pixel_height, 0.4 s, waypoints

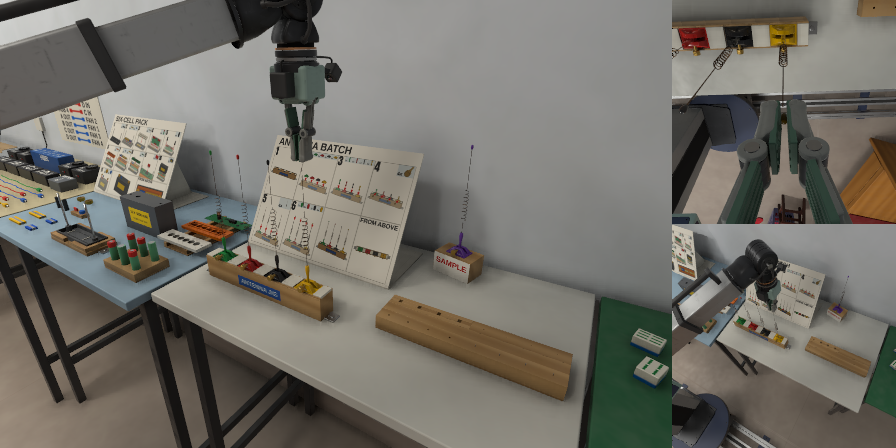R -61 157 648, 0 100 0, 83 0 -55, 4. Base. Camera 476, -1 41 91, 100 2 0

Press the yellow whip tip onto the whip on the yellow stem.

R301155312500500500496 B500500500
